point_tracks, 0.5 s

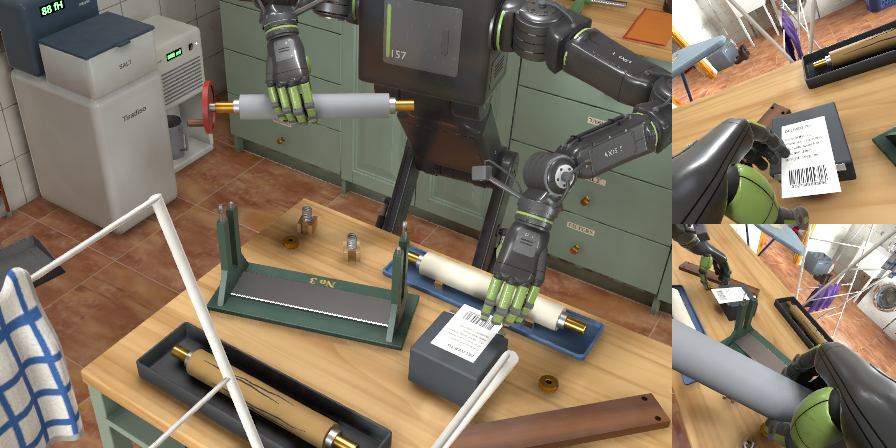R -48 -206 1525, 25 78 57, 1 59 -81, 30, tips 15 25 124, 21 70 125, 4 68 125, -12 67 121, -27 72 109. L 254 124 1349, -19 76 62, 29 -56 77, 56, tips 15 -11 125, 21 -82 126, 4 -82 125, -13 -83 122, -28 -85 109. Base. Camera 1011, 0 -81 -59
0: (290.2, 51.0, 1.456)
1: (308.9, 103.5, 1.545)
2: (308.5, 116.7, 1.505)
3: (0.015, 0.025, 0.124)
4: (0.021, 0.070, 0.125)
5: (0.004, 0.068, 0.125)
6: (-0.012, 0.067, 0.121)
7: (-0.027, 0.072, 0.109)
10: (516.1, 244.2, 1.274)
11: (495.7, 285.0, 1.378)
12: (488.7, 314.9, 1.319)
13: (0.015, -0.011, 0.125)
14: (0.021, -0.082, 0.126)
15: (0.004, -0.082, 0.125)
16: (-0.013, -0.083, 0.122)
17: (-0.028, -0.085, 0.109)
base: (0.000, 0.000, 0.000)

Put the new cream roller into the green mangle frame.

0: (290.3, 49.3, 1.455)
1: (308.7, 104.0, 1.538)
2: (308.4, 113.2, 1.509)
3: (0.016, 0.056, 0.113)
4: (0.020, 0.050, 0.118)
5: (0.004, 0.061, 0.123)
6: (-0.012, 0.062, 0.120)
7: (-0.027, 0.070, 0.109)
10: (512.7, 213.7, 1.372)
11: (498.2, 251.8, 1.479)
12: (480.6, 275.4, 1.427)
14: (0.021, -0.083, 0.126)
15: (0.004, -0.083, 0.125)
